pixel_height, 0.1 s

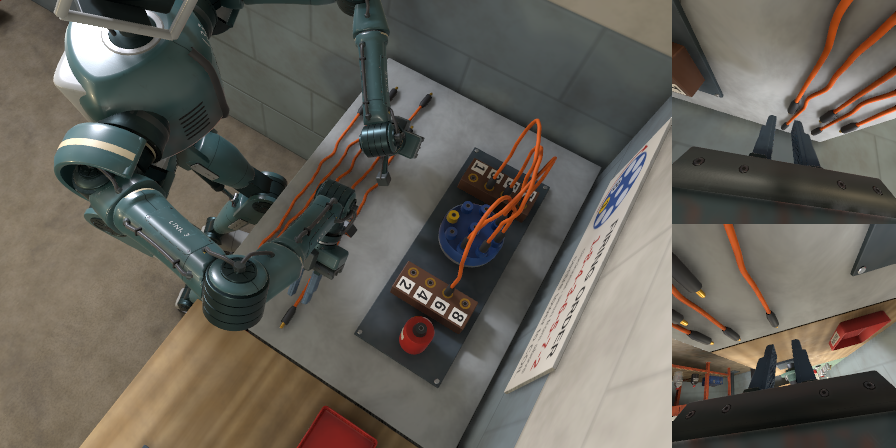R -39 1053 346, -31 74 -60, 84 -8 -54, 22. L 188 1068 720, 38 75 54, -87 9 49, 23. Base. Camera 1139, 3 90 42, 100 -3 0

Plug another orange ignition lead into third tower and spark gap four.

R297293054489498517500 L401137050521501498500 B500500500
